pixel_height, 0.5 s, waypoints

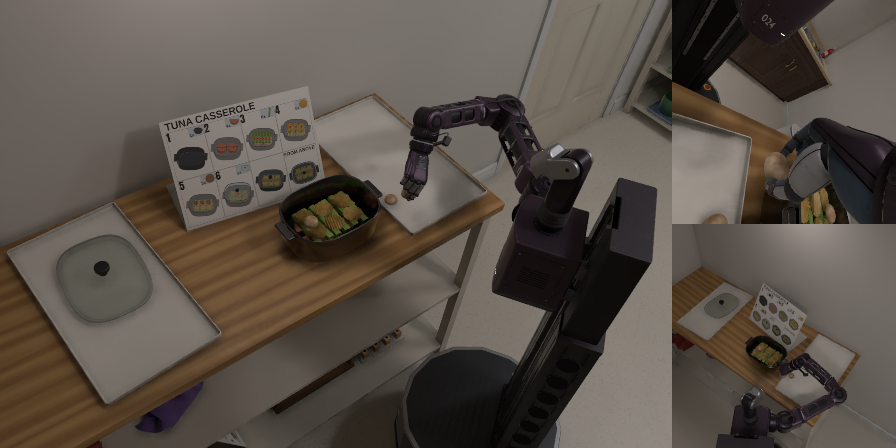R 281 1287 1285, -29 96 -2, 6 0 -100, 18, tips 13 17 104, 13 60 106, 5 37 56, -9 35 50, -18 34 45. Base. Camera 1398, 5 74 67, 100 -6 0

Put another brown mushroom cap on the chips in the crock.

R342194134500561500485t500507499i501494498m500500501r500500500l500500500 B500500500
